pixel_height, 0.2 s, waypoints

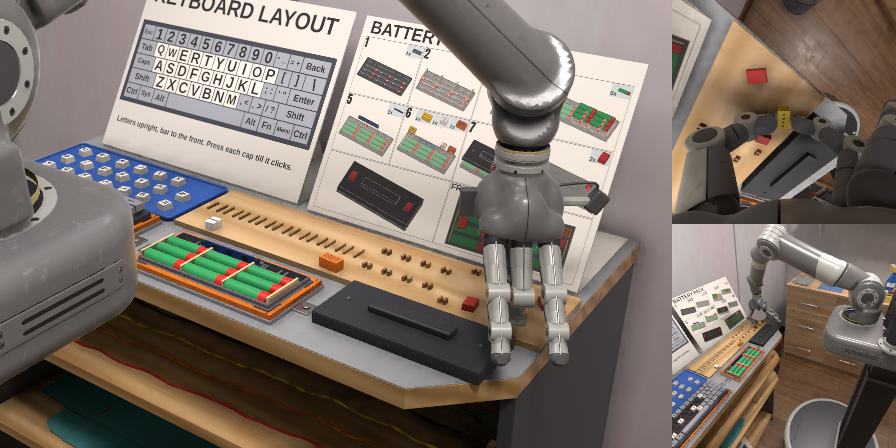R 211 567 948, 0 100 -7, 1 -7 -100, 17, tips 0 -21 158, 30 125 157, 0 19 160, -30 124 157. Base. Camera 589, 1 43 90, 100 -2 0

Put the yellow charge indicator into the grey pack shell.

R506310022500500500490t500506500i500499500m500495500r500499501 B500500500
